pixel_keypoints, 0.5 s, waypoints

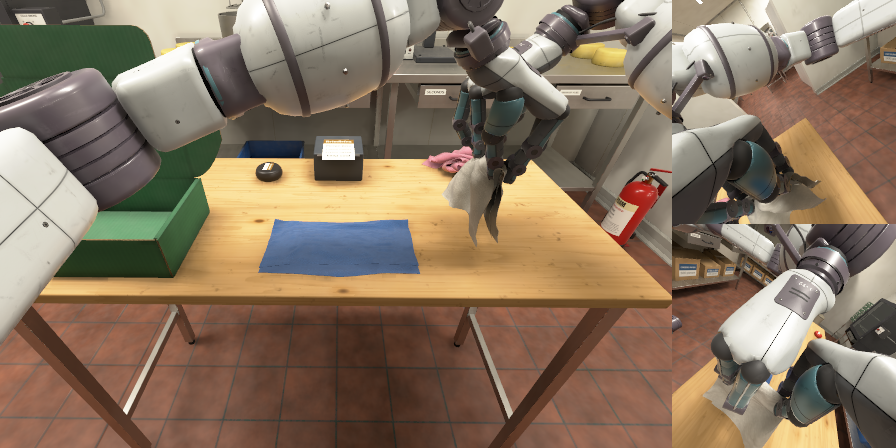R 250 -136 566, 0 78 63, -100 -2 3, 0, tips 22 45 154, 30 62 155, 5 60 153. L 257 -83 498, 1 78 63, -100 1 1, 0, tips 18 -47 153, 30 -63 155, 5 -63 154. Base. Head 0 37. Camera 412, 0 -80 -61

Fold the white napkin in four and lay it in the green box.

R613271486602382493591380493t504537484i499476489m502492496 L635293487608417491621417491t507464484i498524489m501511494
